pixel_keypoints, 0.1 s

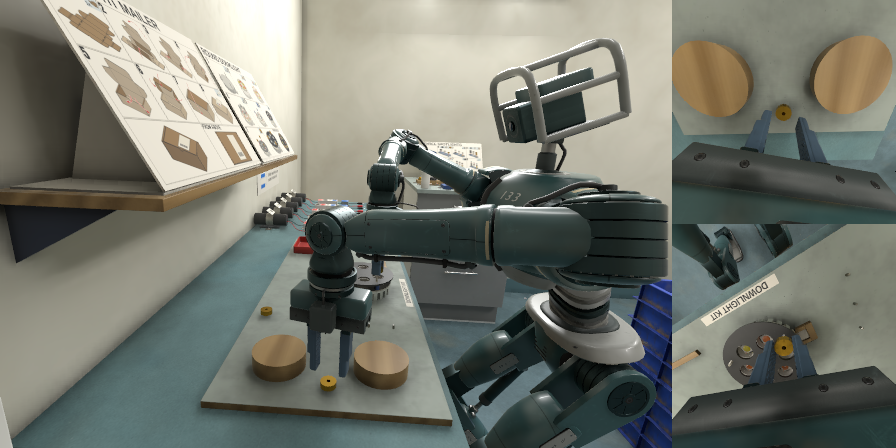R 98 101 818, -3 97 25, -32 23 -92, 24. L -10 210 529, -3 97 24, 95 11 -29, 35. Base. Camera 392, 3 -97 -25

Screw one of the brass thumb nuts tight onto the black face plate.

R544495503541564499538573507 L495597500 B500500500
